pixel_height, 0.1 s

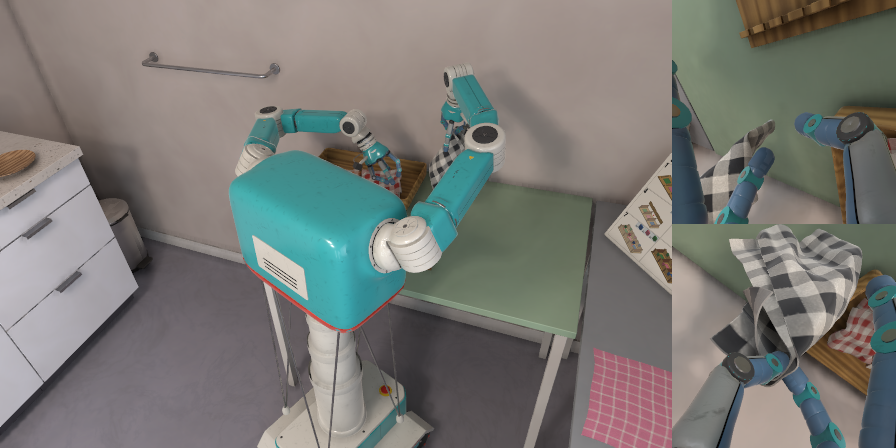R 296 794 1410, 5 95 31, -89 -10 45, 0, tips 0 -4 122, 76 0 122, 0 6 121, -75 0 122. L 98 924 1371, 52 81 -29, -85 49 -18, 26, tips 0 20 123, 93 0 111, 0 -20 123, -94 0 111. Base. Camera 1095, -6 62 78, 100 9 0

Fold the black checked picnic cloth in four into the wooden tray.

R452129300501508500500t500516488i499500500m500480486r500500500 L390177170506504502500t500500500i503500497m500500500r497500497
